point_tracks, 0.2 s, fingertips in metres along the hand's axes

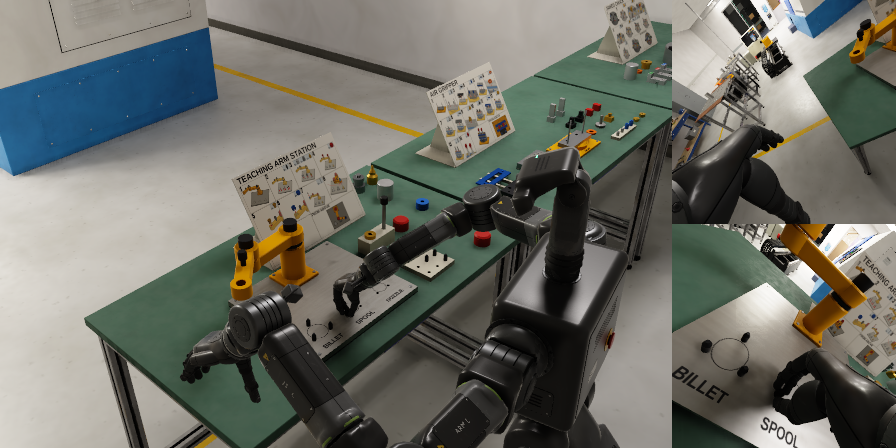R 32 233 1872, 3 84 53, -73 -35 59, 7, tips 15 36 125, 25 58 126, 6 59 125, -10 42 56, -22 41 51. L -183 268 1183, 3 85 53, 83 28 -49, 96, tips 15 12 123, 21 -106 124, 4 -106 125, -13 -107 122, -28 -104 102. Base. Camera 1234, -3 -85 -53
0: (345.8, 273.7, 1.808)
1: (350.7, 311.8, 1.864)
2: (343.2, 307.5, 1.880)
3 thumb: (0.015, 0.036, 0.125)
4 index: (0.025, 0.058, 0.126)
5 middle: (0.006, 0.059, 0.125)
6 ring: (-0.010, 0.042, 0.056)
7 little: (-0.022, 0.041, 0.051)
10: (218.6, 327.0, 1.119)
11: (253.5, 394.8, 1.154)
12: (201.9, 368.3, 1.211)
13 thumb: (0.015, 0.012, 0.123)
14 index: (0.021, -0.106, 0.124)
15 middle: (0.004, -0.106, 0.125)
16 ring: (-0.013, -0.107, 0.122)
17 little: (-0.028, -0.104, 0.102)
base: (0.000, 0.000, 0.000)

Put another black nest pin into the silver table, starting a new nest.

0: (345.8, 268.7, 1.800)
1: (352.5, 308.2, 1.853)
2: (341.4, 301.9, 1.876)
3 thumb: (0.015, 0.029, 0.124)
4 index: (0.024, 0.065, 0.125)
5 middle: (0.006, 0.065, 0.125)
6 ring: (-0.010, 0.040, 0.059)
7 little: (-0.021, 0.039, 0.053)
10: (218.6, 327.0, 1.119)
11: (253.4, 394.7, 1.154)
12: (201.9, 368.3, 1.211)
